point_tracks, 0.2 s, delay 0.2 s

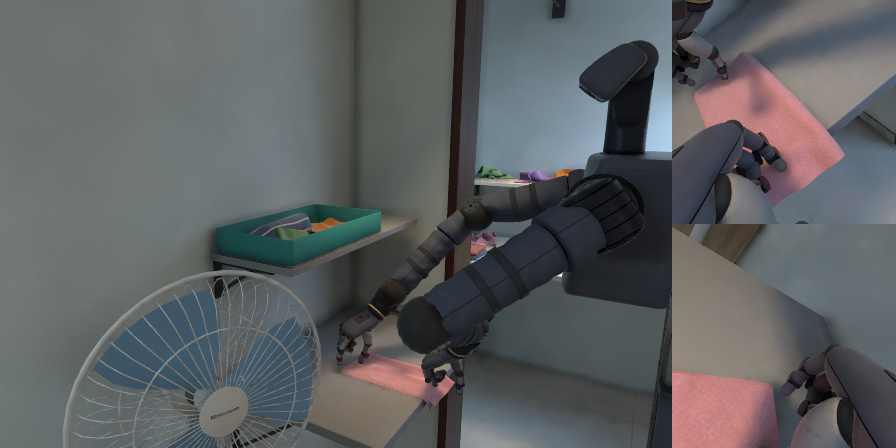R 41 372 1330, -19 96 20, -87 -7 -48, 33, tips 16 14 124, 15 80 126, 6 44 74, -10 40 66, -21 39 59. L 273 401 1206, 19 95 26, 71 5 -70, 33, tips 15 -14 124, 15 -80 125, 7 -44 74, -10 -40 66, -21 -40 59. Base. Camera 1419, 0 -98 -21
0: (358.5, 318.6, 1.306)
1: (358.2, 358.5, 1.342)
2: (341.4, 359.8, 1.317)
3: (0.016, 0.014, 0.124)
4: (0.015, 0.080, 0.126)
5: (0.006, 0.044, 0.074)
6: (-0.010, 0.040, 0.066)
7: (-0.021, 0.039, 0.059)
10: (438.4, 341.9, 1.175)
11: (454.6, 387.7, 1.188)
12: (436.0, 381.7, 1.225)
13: (0.015, -0.014, 0.124)
14: (0.015, -0.080, 0.125)
15: (0.007, -0.044, 0.074)
16: (-0.010, -0.040, 0.066)
17: (-0.021, -0.040, 0.059)
base: (0.000, 0.000, 0.000)

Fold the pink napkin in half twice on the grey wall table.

0: (362.0, 311.5, 1.303)
1: (361.8, 352.4, 1.337)
2: (344.2, 352.8, 1.312)
3: (0.016, 0.013, 0.124)
4: (0.015, 0.081, 0.126)
7: (-0.022, 0.039, 0.059)
10: (439.3, 337.2, 1.167)
11: (455.0, 383.0, 1.182)
12: (435.6, 376.2, 1.221)
13: (0.015, -0.013, 0.124)
14: (0.015, -0.082, 0.125)
15: (0.007, -0.044, 0.075)
16: (-0.010, -0.041, 0.066)
